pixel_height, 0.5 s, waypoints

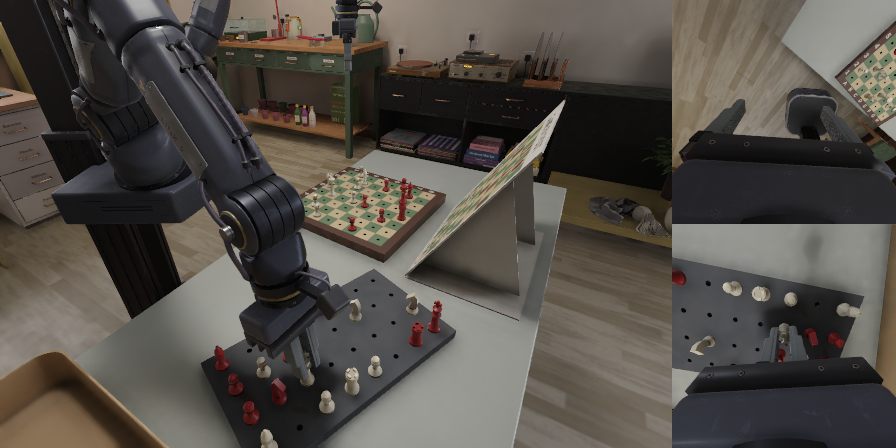R -51 413 295, 14 98 -10, -61 0 -79, 14. L 31 179 1184, 0 100 0, -2 0 -100, 110. Base. Camera 468, -1 55 84, 100 2 0

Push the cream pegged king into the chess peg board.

R301325105500500500486 L347062289500500500500 B500500500
